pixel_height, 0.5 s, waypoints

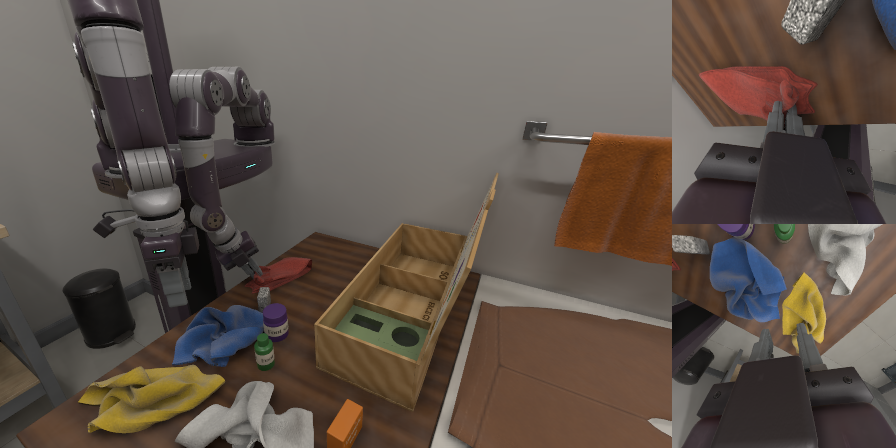R -282 341 470, 0 100 0, 27 0 -96, 36. L -229 488 762, 33 89 31, -83 43 -35, 7. Base. Camera 532, 0 41 91, 100 1 0

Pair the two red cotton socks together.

R179290191 L254272044499494498497 B500500500
